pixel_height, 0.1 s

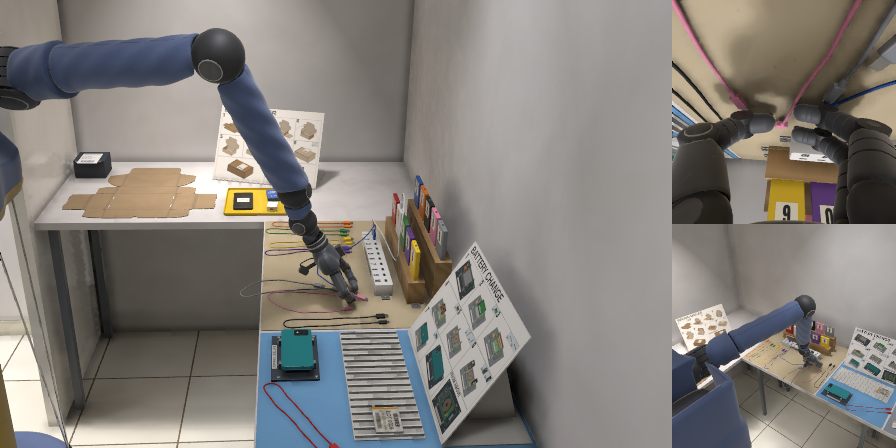R 71 998 1706, 53 85 0, -6 3 100, 20, tips 0 -22 159, 15 20 159, -15 21 160. Base. Camera 1012, 1 42 91, 100 -3 0

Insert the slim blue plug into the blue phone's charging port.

R352293012499500500501i500501501m500500500 B500500500
